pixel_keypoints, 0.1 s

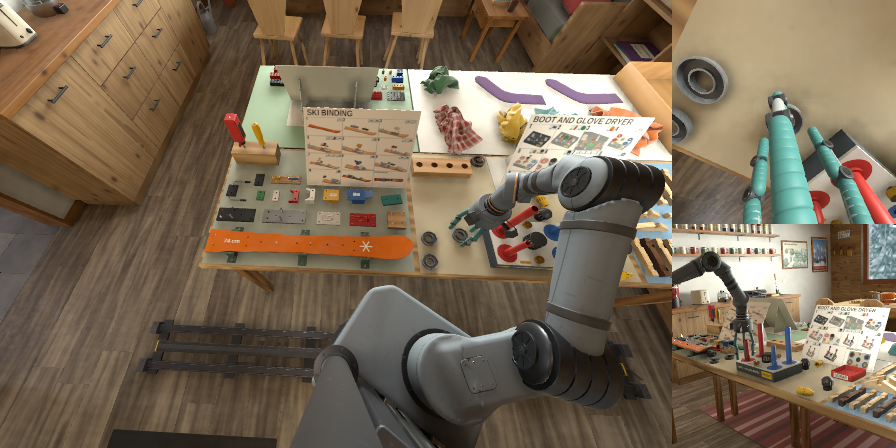R 477 35 870, 0 44 90, 17 -89 43, 74. Base. Camera 827, 0 -43 -90

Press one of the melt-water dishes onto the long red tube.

R642492502625531503624497502
